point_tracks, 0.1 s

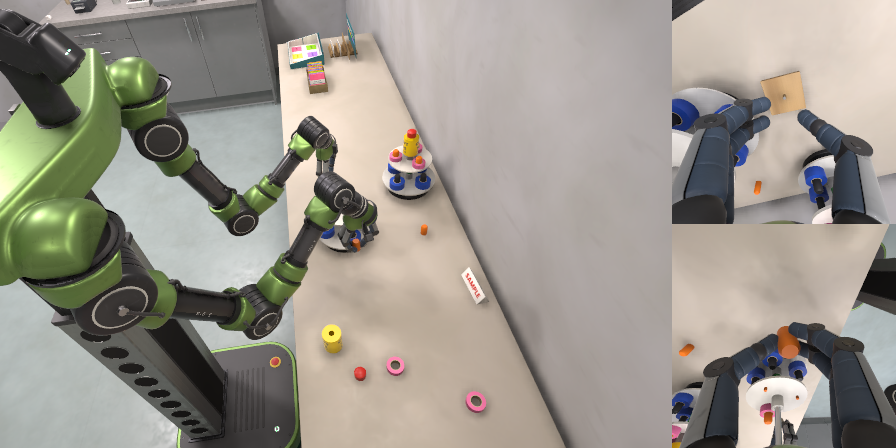R 60 55 1098, -1 66 75, -94 25 -23, 10, tips 0 -13 143, 12 13 145, -12 15 145. L -27 -176 1409, 8 67 74, 35 -71 61, 30, tips 0 24 145, 12 -23 147, -12 -23 147. Base. Camera 1044, -7 -68 -73
0: (359.4, 213.6, 1.008)
1: (361.8, 241.7, 1.102)
2: (351.8, 244.5, 1.095)
3: (0.000, -0.013, 0.143)
4: (0.012, 0.013, 0.145)
5: (-0.012, 0.015, 0.145)
10: (324.2, 145.4, 1.321)
11: (330.0, 168.7, 1.424)
12: (324.9, 177.6, 1.394)
13: (0.000, 0.024, 0.145)
14: (0.012, -0.023, 0.147)
15: (-0.012, -0.023, 0.147)
base: (0.000, 0.000, 0.000)

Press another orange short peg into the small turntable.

0: (359.1, 212.3, 1.011)
1: (359.9, 241.0, 1.103)
2: (353.1, 242.9, 1.099)
3: (0.000, 0.017, 0.125)
4: (0.012, -0.015, 0.129)
5: (-0.012, -0.017, 0.128)
10: (324.1, 145.0, 1.325)
11: (329.9, 168.3, 1.429)
12: (324.8, 177.2, 1.398)
13: (0.000, 0.025, 0.145)
base: (0.000, 0.001, 0.000)
